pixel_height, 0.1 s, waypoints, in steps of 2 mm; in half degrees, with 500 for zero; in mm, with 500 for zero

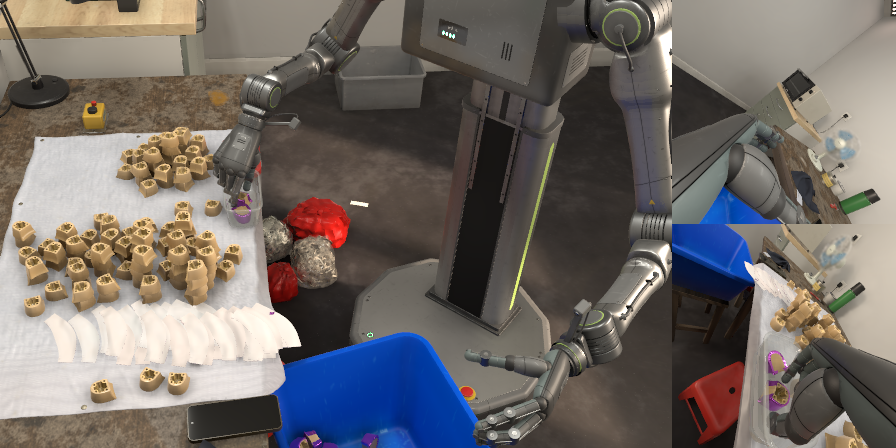R -193 1139 1450, -12 99 5, -36 1 -93, 30, tips 18 22 148, 18 90 149, 7 51 89, -12 48 77, -26 48 68. L 262 1001 774, -100 8 0, 0 -9 100, 114, tips 18 13 147, 25 -124 148, 5 -124 149, -15 -125 145, -33 -123 122. Camera 1915, 2 65 76, 100 -3 0

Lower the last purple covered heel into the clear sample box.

R239192389500500500501t499500500i500500500m500502503r500500502l500500501 L477390457500500500500
